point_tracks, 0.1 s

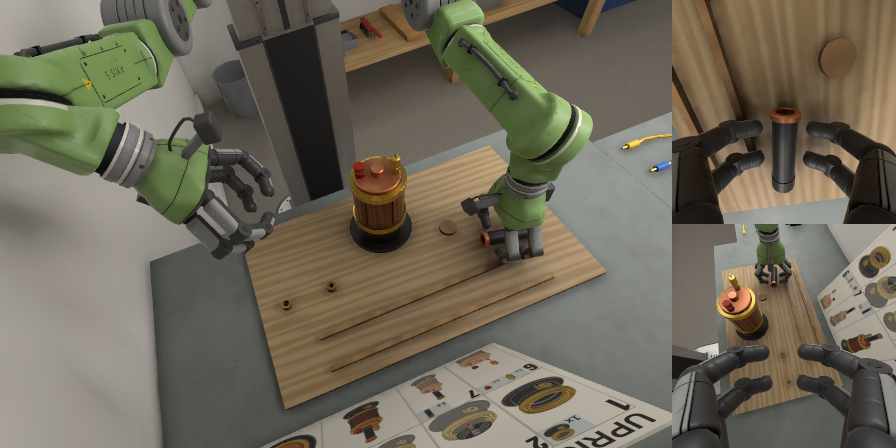R -88 -12 469, 71 34 62, 14 80 -59, 27, tips 19 -21 130, 18 22 131, -18 21 130, -18 -21 130. L 299 27 677, 13 57 81, -14 -80 58, 42, tips 18 29 131, 18 -29 131, -18 -28 131, -18 29 131. Base. Camera 620, -13 -57 -81
0: (170.7, 173.7, 0.394)
1: (264.1, 199.5, 0.483)
2: (265.2, 228.9, 0.455)
3: (0.019, -0.021, 0.130)
4: (0.018, 0.022, 0.131)
5: (-0.018, 0.021, 0.130)
6: (-0.018, -0.021, 0.130)
10: (518.2, 196.1, 0.579)
11: (494.0, 224.0, 0.695)
12: (507.6, 252.3, 0.659)
13: (0.018, 0.029, 0.131)
14: (0.018, -0.029, 0.131)
15: (-0.018, -0.028, 0.131)
16: (-0.018, 0.029, 0.131)
base: (0.000, 0.000, 0.000)

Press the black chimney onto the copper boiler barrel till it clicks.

0: (170.8, 173.9, 0.394)
1: (264.1, 199.6, 0.483)
2: (265.2, 229.0, 0.455)
3: (0.019, -0.022, 0.130)
4: (0.018, 0.021, 0.131)
5: (-0.018, 0.020, 0.131)
6: (-0.018, -0.020, 0.131)
10: (517.3, 196.3, 0.581)
11: (493.4, 224.2, 0.697)
12: (506.9, 252.3, 0.661)
13: (0.018, 0.029, 0.130)
14: (0.018, -0.029, 0.130)
15: (-0.018, -0.029, 0.131)
16: (-0.018, 0.029, 0.130)
